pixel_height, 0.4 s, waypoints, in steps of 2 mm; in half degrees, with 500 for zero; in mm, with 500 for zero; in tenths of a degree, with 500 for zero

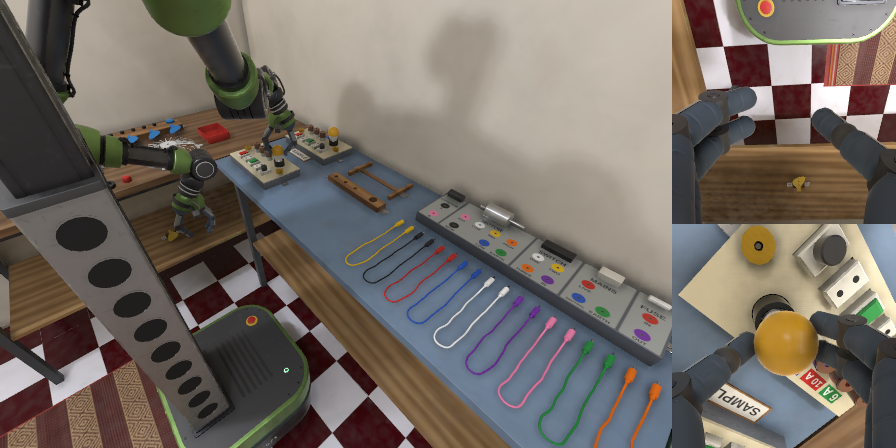R -209 522 1015, -22 98 -1, -97 -22 -6, 36, tips 0 -27 145, 12 26 146, -12 27 147. L -451 674 753, 0 100 0, -84 0 -54, 40, tips 0 29 145, 12 -28 147, -12 -28 146. Base. Camera 1413, 0 65 76, 100 0 0

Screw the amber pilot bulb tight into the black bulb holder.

R277149447499616499485t500515495i500488497m500487497 L198229370500500500501t500500499i500500500m500500500 B500501500
